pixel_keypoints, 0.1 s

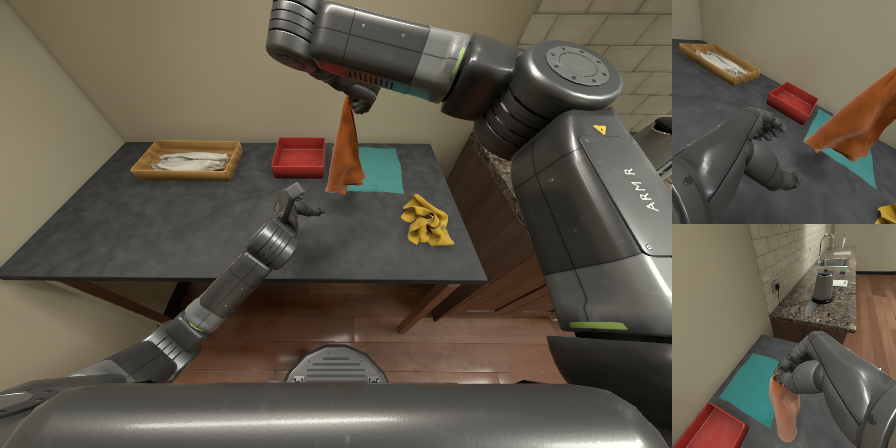R 39 -286 487, -7 -8 99, 99 -8 6, 0, tips 13 44 124, 21 48 125, 4 49 125, -13 47 122, -28 49 109. L -68 -59 600, 58 -13 80, 70 57 -42, 68, tips 15 -5 124, 21 -88 125, 4 -88 125, -13 -89 122, -28 -91 109. Base. Head 0 53. Camera 593, 0 -60 -80

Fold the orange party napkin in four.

R528248500510303500522302501t507534482i497481490m501490494r500501500l501500501 L432456526479473512463447514t500500500i500500500m500500500r500500500l500500500 B500500500
